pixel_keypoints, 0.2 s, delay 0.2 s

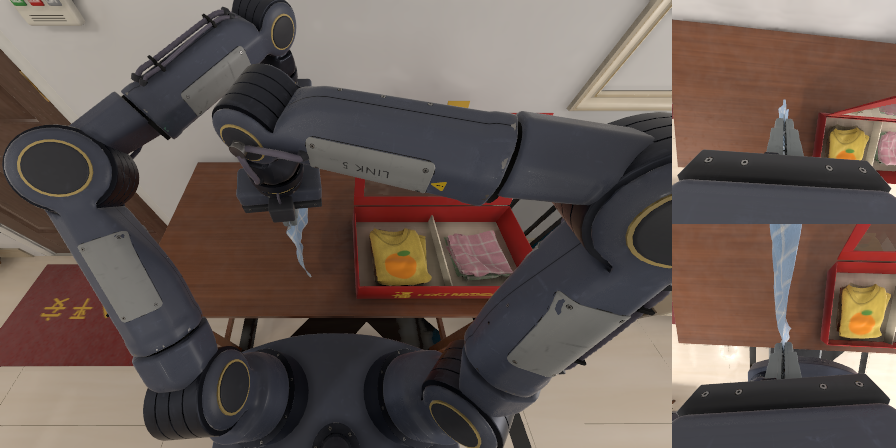R -82 -10 446, -4 42 91, 99 -9 9, 2. L -100 -200 566, 1 40 92, 100 -1 -1, 2. Base. Head 0 54. Camera 649, 0 -58 -81

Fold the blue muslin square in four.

R436414489445486482455485479 L449297521462369514455369514 E500500
